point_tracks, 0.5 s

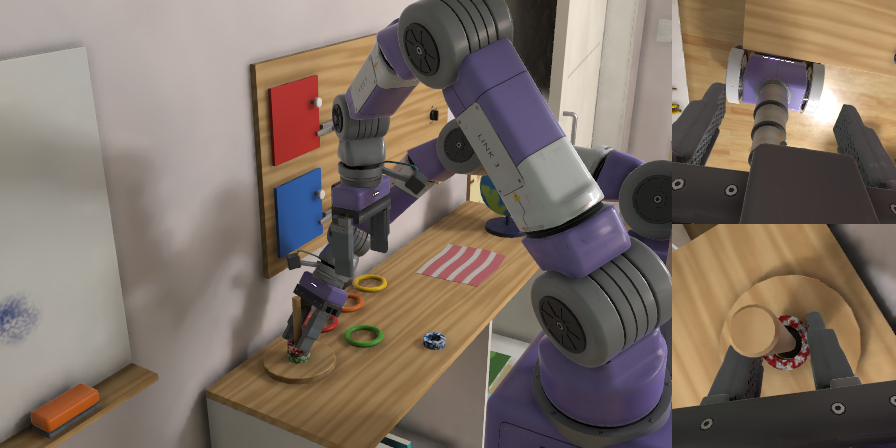R -73 219 1404, -45 89 -1, -59 -29 75, 38. L 41 50 1157, 2 93 37, 55 -32 77, 94. Camera 782, -2 -93 -37
0: (325.3, 282.0, 1.406)
1: (305.3, 344.7, 1.382)
2: (288.3, 332.1, 1.426)
10: (360.4, 182.1, 1.112)
11: (379.6, 242.1, 1.201)
12: (341.5, 268.1, 1.113)

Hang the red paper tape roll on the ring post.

0: (325.5, 284.1, 1.407)
1: (310.2, 350.1, 1.373)
2: (284.3, 331.0, 1.439)
10: (360.5, 182.1, 1.112)
11: (379.7, 242.1, 1.201)
12: (341.5, 268.1, 1.113)
